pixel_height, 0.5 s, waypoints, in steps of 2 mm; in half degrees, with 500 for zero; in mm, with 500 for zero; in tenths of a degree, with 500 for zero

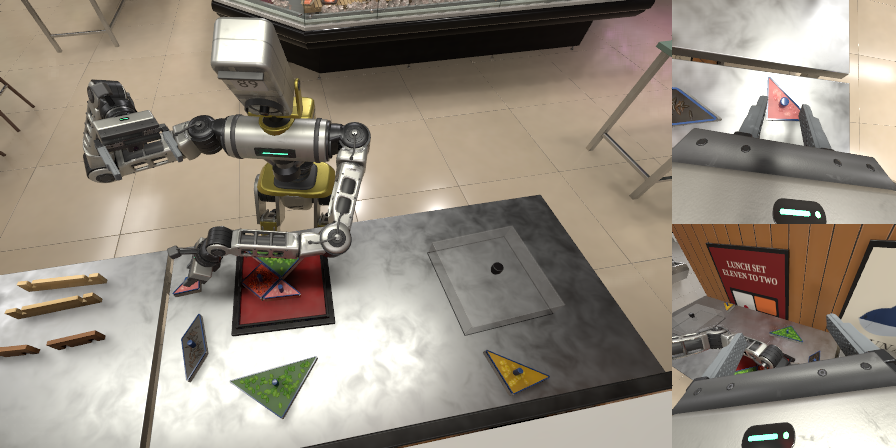R -395 475 496, 57 26 -78, -75 -20 -62, 110. L -432 843 428, -64 77 -5, -7 0 100, 44. Base. Camera 1782, -1 81 58, 100 1 0

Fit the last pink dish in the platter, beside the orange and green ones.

L187279453 B500500500
